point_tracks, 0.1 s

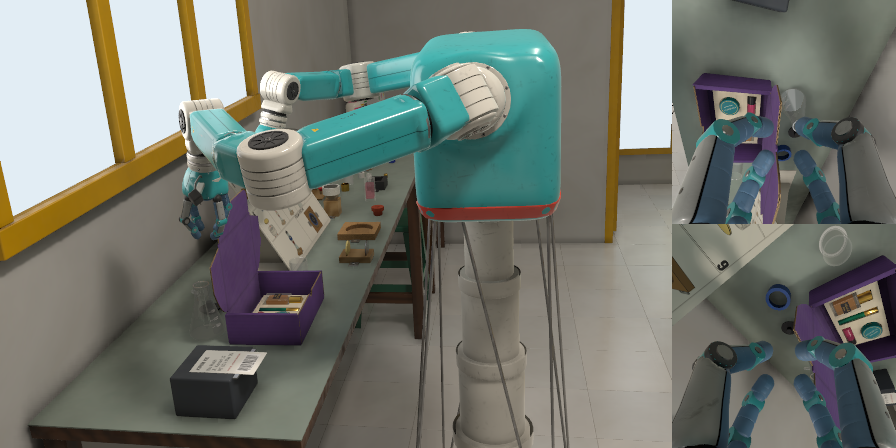R -173 -98 1697, -23 96 16, 6 18 -98, 30, tips 0 -22 123, 22 0 123, 0 22 123, -22 0 123. L -238 9 1382, -4 89 46, -72 29 -62, 29, tips 0 22 123, 21 0 123, 0 -21 123, -22 0 123. Base. Camera 685, -8 -95 -31
0: (270.2, 128.1, 1.678)
1: (259.1, 178.6, 1.722)
2: (258.3, 181.3, 1.673)
3: (0.000, -0.022, 0.123)
4: (0.022, 0.000, 0.123)
5: (0.000, 0.022, 0.123)
6: (-0.022, 0.000, 0.123)
10: (203.7, 168.4, 1.327)
11: (195.1, 232.1, 1.367)
12: (217.4, 224.1, 1.398)
13: (0.000, 0.022, 0.123)
14: (0.021, 0.000, 0.123)
15: (0.000, -0.021, 0.123)
16: (-0.022, 0.000, 0.123)
base: (0.000, 0.000, 0.000)

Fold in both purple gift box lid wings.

0: (261.5, 133.0, 1.667)
1: (255.0, 184.4, 1.712)
2: (259.9, 188.0, 1.666)
4: (0.021, 0.000, 0.123)
6: (-0.021, 0.000, 0.124)
10: (199.6, 169.6, 1.336)
11: (194.4, 233.6, 1.375)
12: (217.7, 225.5, 1.403)
14: (0.022, 0.000, 0.123)
